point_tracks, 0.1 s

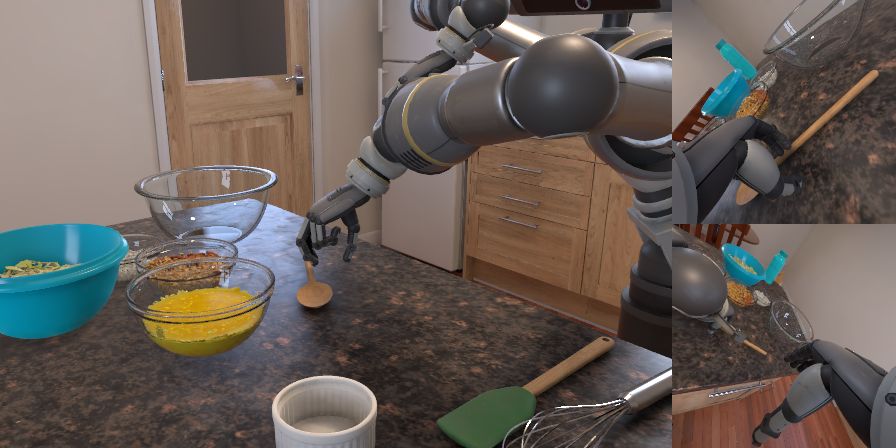R 134 -164 1010, 2 95 30, -99 -2 13, 81, tips 13 -10 103, 18 89 104, 3 90 105, -11 90 102, -24 88 86. L -8 47 918, 2 95 30, 100 -4 6, 35, tips 13 -16 104, 20 -63 105, 5 -64 105, -8 -34 56, -18 -33 50. Camera 355, -2 -95 -30
0: (419.5, 43.9, 0.974)
1: (449.4, 121.2, 1.004)
2: (386.5, 121.1, 1.017)
3: (0.013, -0.010, 0.103)
4: (0.018, 0.089, 0.104)
5: (0.003, 0.090, 0.105)
6: (-0.011, 0.090, 0.102)
7: (-0.024, 0.088, 0.086)
10: (328.2, 174.8, 0.882)
11: (348.4, 254.0, 0.920)
12: (311.0, 255.4, 0.917)
13: (0.013, -0.016, 0.104)
14: (0.020, -0.063, 0.105)
15: (0.005, -0.064, 0.105)
16: (-0.008, -0.034, 0.056)
17: (-0.018, -0.033, 0.050)

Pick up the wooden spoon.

0: (419.6, 43.7, 0.974)
1: (449.5, 121.0, 1.004)
2: (386.7, 121.0, 1.016)
10: (324.9, 178.9, 0.889)
11: (345.0, 257.3, 0.927)
12: (307.9, 258.7, 0.924)
13: (0.012, -0.015, 0.104)
15: (0.005, -0.063, 0.106)
